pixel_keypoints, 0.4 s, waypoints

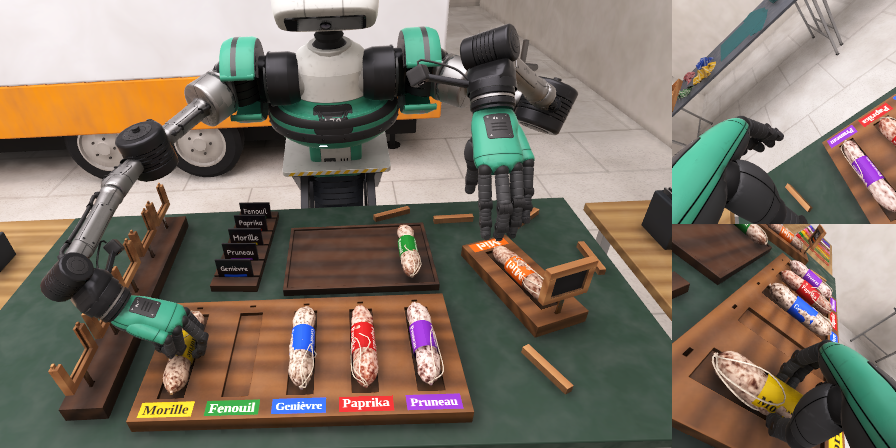R -266 216 798, 14 81 58, 99 -11 -10, 32, tips 15 25 124, 23 72 125, 6 73 125, -10 40 59, -21 40 53. L 209 -24 670, 5 82 57, 0 -57 82, 96, tips 15 12 123, 21 -106 124, 4 -106 125, -13 -107 122, -28 -104 102. Base. Camera 1485, -5 -82 -57

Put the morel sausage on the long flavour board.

R321610502336684502356682504t501508499i500496500m500496500r500500500l500500499 L653359499632444500653509500 B500500500
